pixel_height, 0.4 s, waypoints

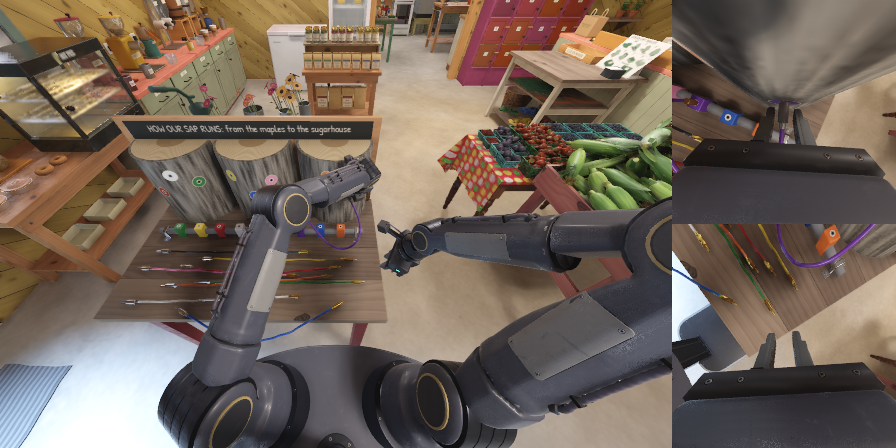R 151 585 344, -24 93 28, 46 -14 88, 23. L 51 597 638, -16 87 47, 94 -1 34, 26. Base. Head 0 50. Camera 773, 0 77 64, 100 0 0

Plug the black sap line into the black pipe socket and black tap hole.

R375269153485481471500 L355182307500498500497 B500500500
